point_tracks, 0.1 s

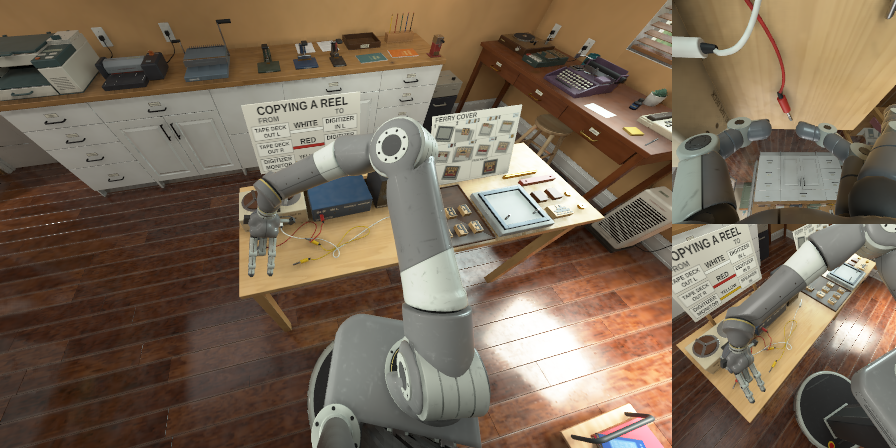R -284 74 872, -36 62 69, 23 78 -58, 29, tips 0 -28 158, 30 125 156, 0 25 160, -30 125 157. Camera 812, 0 -57 -82
0: (263.0, 222.7, 0.788)
1: (257.9, 237.5, 0.886)
2: (258.4, 248.6, 0.857)
3: (0.000, -0.028, 0.158)
4: (0.030, 0.125, 0.156)
5: (0.000, 0.025, 0.160)
6: (-0.030, 0.125, 0.157)

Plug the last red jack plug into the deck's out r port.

0: (263.6, 224.4, 0.796)
1: (258.4, 239.0, 0.893)
2: (259.0, 250.0, 0.864)
4: (0.030, 0.126, 0.156)
